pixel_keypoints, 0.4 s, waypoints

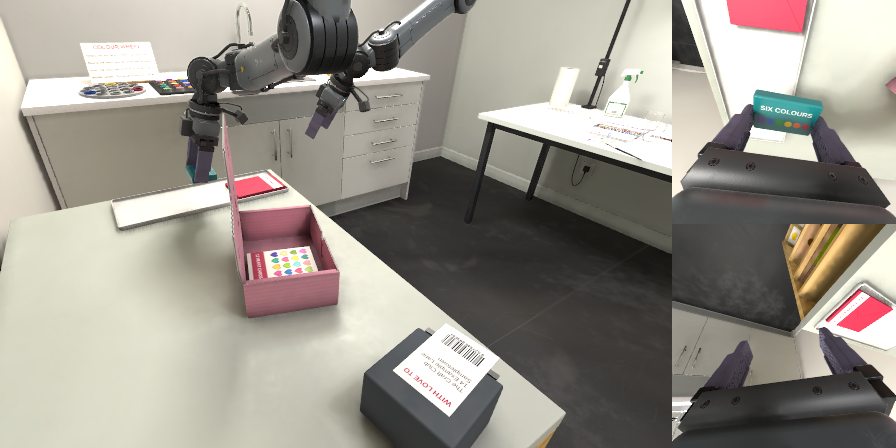R -50 -275 1059, -46 67 58, -34 47 -82, 94. L -319 -125 850, -27 88 38, 50 47 -73, 79. Base. Camera 441, 4 -86 -51

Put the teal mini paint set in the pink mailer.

R501300500 L436336515430424517421403515 B500500500
